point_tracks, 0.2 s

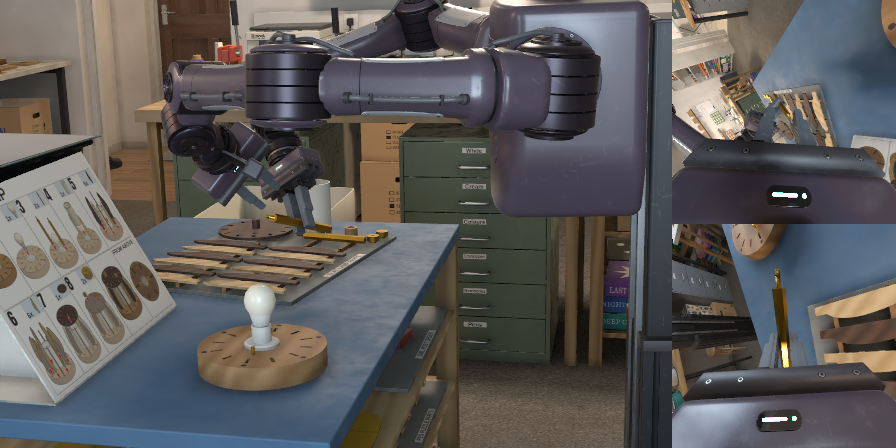R -55 0 1896, 24 88 -41, -69 45 57, 14. L -109 -48 1700, 45 41 79, -61 79 -6, 26. Base. Camera 574, -4 -97 -24
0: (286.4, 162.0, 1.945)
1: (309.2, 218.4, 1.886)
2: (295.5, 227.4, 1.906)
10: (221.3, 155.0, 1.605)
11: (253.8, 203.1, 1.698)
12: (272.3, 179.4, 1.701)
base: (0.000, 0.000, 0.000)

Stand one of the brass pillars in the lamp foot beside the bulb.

0: (280.8, 164.1, 1.915)
1: (303.0, 219.2, 1.852)
2: (293.5, 225.0, 1.859)
10: (219.4, 160.3, 1.635)
11: (252.4, 205.6, 1.730)
12: (270.2, 182.0, 1.732)
